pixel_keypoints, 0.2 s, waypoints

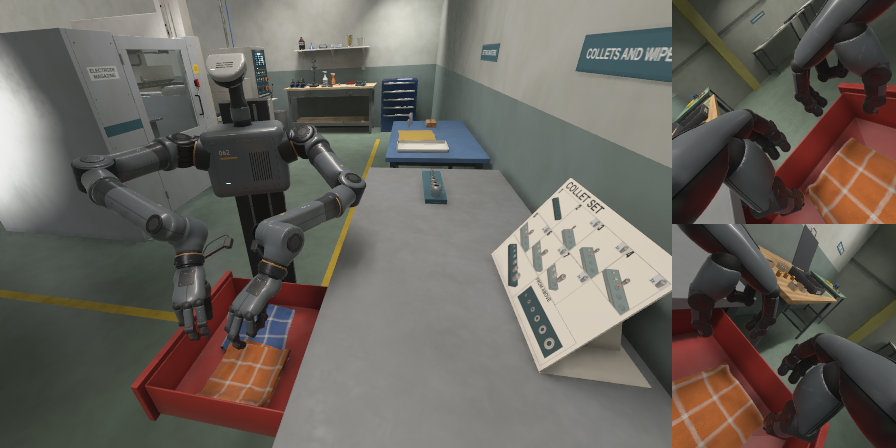R -304 233 718, 10 93 37, 15 35 -92, 50, tips 17 14 124, 27 80 124, 6 80 125, -13 40 67. L -193 241 692, -5 92 39, 52 -31 79, 50, tips 17 -14 123, 27 -80 125, 6 -80 124, -13 -40 67. Base. Camera 1430, -5 -88 -48

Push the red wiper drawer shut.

R356577497373627504366660495t500500500i500500500m500500500r500500500 L410587497424642496403666504t500500500i500500500m500500500r500500499 B500500500
